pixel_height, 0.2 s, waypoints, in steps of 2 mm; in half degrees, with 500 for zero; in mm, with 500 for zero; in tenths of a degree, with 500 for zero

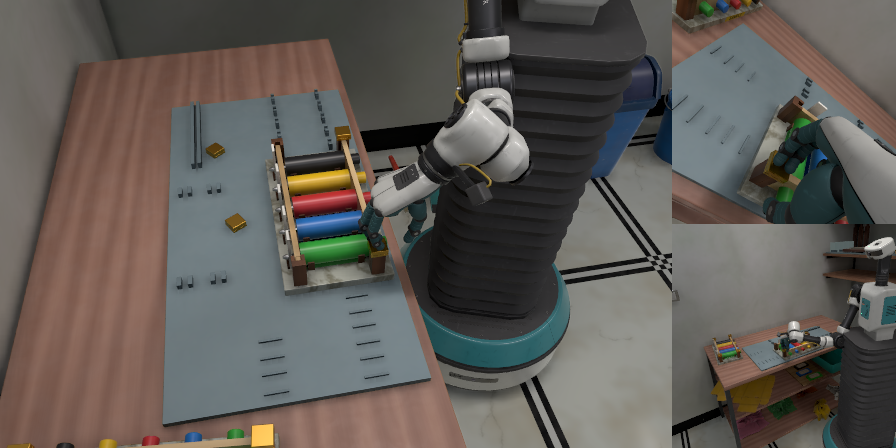R 88 695 615, -1 100 0, -99 -1 -15, 33, tips 15 22 125, 24 70 125, 6 70 124, -10 40 64, -22 40 58. Base. Camera 1621, -1 73 68, 100 1 0

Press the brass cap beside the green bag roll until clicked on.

R394243453502500498501t500501499i500502501m500502502r500500501l501499502 B500501500
